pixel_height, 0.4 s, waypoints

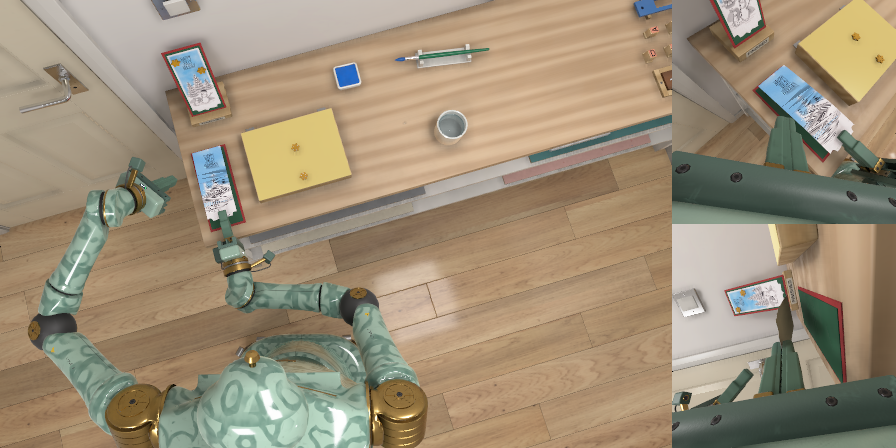R -295 1416 257, -29 5 96, 1 100 -5, 0. L -404 1322 323, 39 79 47, 77 -1 -63, 0. Base. Camera 1471, -1 99 16, 100 1 0

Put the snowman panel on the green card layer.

R223215048498500499501 B500500500
